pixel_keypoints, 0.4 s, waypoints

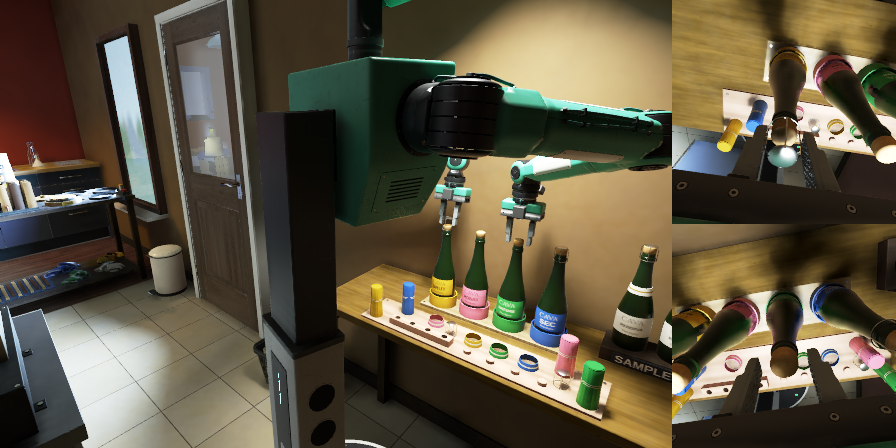R 559 48 1146, 2 95 30, 75 19 -64, 48. L 390 -9 1299, -10 98 17, 73 19 -66, 36. Base. Camera 700, -2 -95 -30

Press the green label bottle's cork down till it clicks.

R685465500 L615452505616506507604501502 B500500500
